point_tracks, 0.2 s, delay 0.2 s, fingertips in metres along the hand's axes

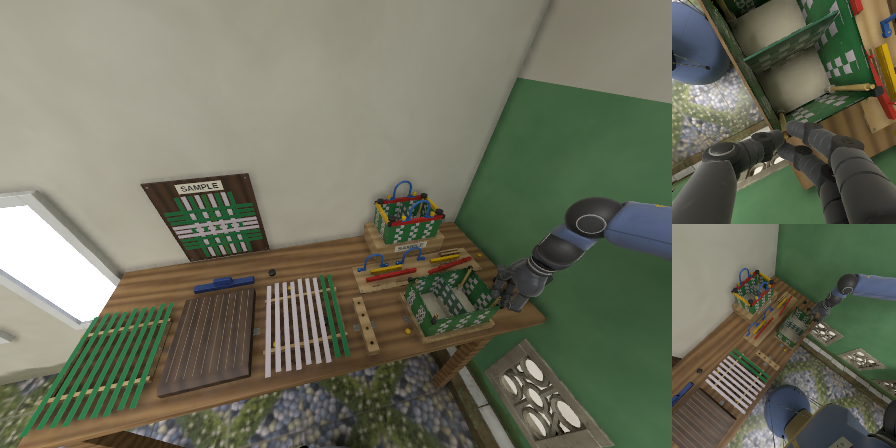R 543 243 730, -1 71 71, 31 -67 67, 0, tips 0 -11 175, 15 12 178, -15 2 175. Base. Camera 826, -1 -76 -64
0: (524.0, 278.1, 0.645)
1: (502.2, 300.5, 0.723)
2: (501.0, 295.0, 0.736)
3 thumb: (0.000, -0.011, 0.175)
4 index: (0.015, 0.012, 0.178)
5 middle: (-0.015, 0.002, 0.175)
base: (0.000, 0.000, 0.000)

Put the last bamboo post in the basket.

0: (525.0, 270.7, 0.636)
1: (503.1, 295.0, 0.713)
2: (501.2, 287.6, 0.731)
3 thumb: (0.000, -0.019, 0.176)
4 index: (0.015, 0.019, 0.178)
5 middle: (-0.015, 0.012, 0.176)
